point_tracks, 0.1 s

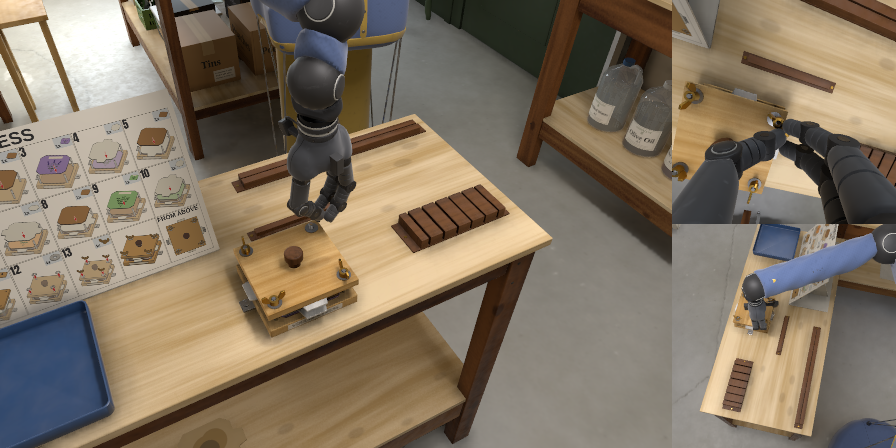R -24 -26 960, 1 64 77, 75 -51 42, 0, tips 0 -8 175, 15 8 177, -15 4 176. Base. Camera 1626, 0 -71 -70
0: (318.4, 157.2, 0.868)
1: (316.4, 211.1, 0.956)
2: (325.2, 205.3, 0.965)
3: (0.000, -0.008, 0.175)
4: (0.015, 0.008, 0.177)
5: (-0.015, 0.004, 0.176)
base: (0.000, 0.000, 0.000)

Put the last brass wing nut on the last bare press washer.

0: (317.3, 162.3, 0.871)
1: (315.1, 216.1, 0.958)
2: (323.9, 210.3, 0.967)
3: (0.000, -0.002, 0.172)
4: (0.015, 0.001, 0.175)
5: (-0.015, 0.000, 0.175)
